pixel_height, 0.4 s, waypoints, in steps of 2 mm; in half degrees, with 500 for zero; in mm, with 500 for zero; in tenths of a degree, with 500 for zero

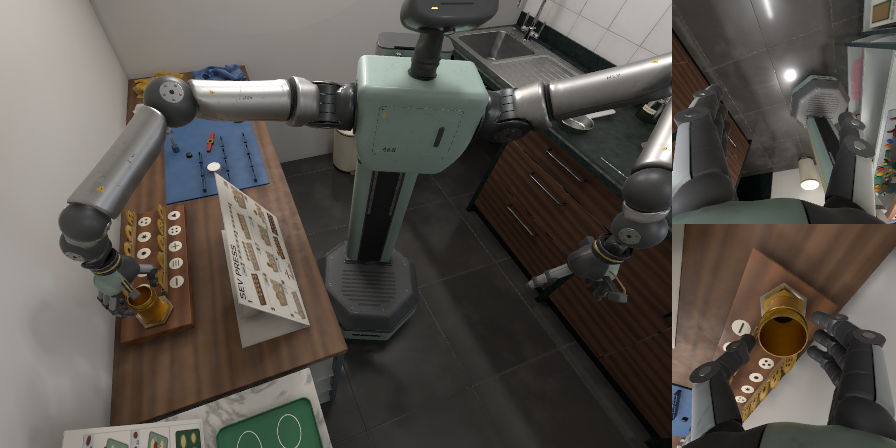R -465 777 361, 1 100 -1, -59 0 -81, 68, tips 0 -44 145, 23 38 147, 0 43 147, -23 36 146. L 579 691 364, 0 100 0, -100 0 4, 126, tips 0 76 145, 23 -74 147, 0 -74 147, -23 -74 147. Base. Camera 1706, 3 79 61, 100 -4 0

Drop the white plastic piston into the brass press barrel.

R138265487501499500510t500495500i500508500m500505500r500511500 L563285508500500500500 B500500500
